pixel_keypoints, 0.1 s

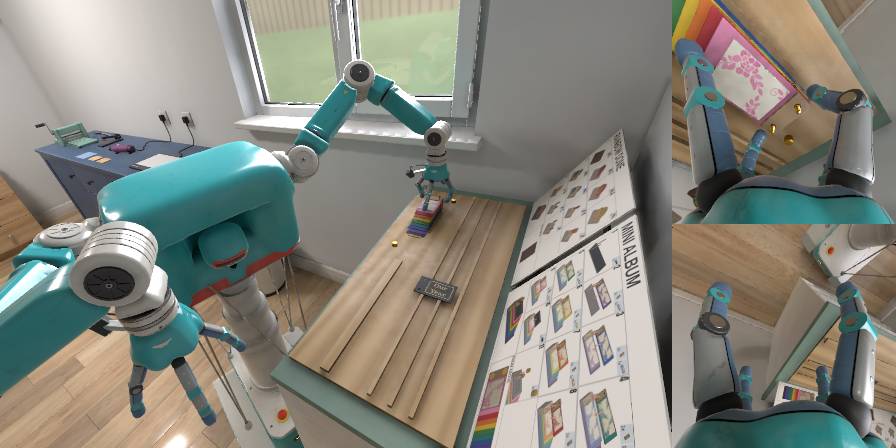R -205 216 452, 12 82 56, 79 -41 45, 126, tips 0 -73 123, 72 0 123, 0 72 123, -72 0 123. L 331 -90 1061, 13 82 56, -83 -22 51, 67, tips 0 40 123, 92 0 113, 0 -40 123, -94 0 110. Base. Camera 611, -13 -82 -56

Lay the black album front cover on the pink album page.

L598405494580451501615460487t500517500i502500498m500483500r497500497 B500500500
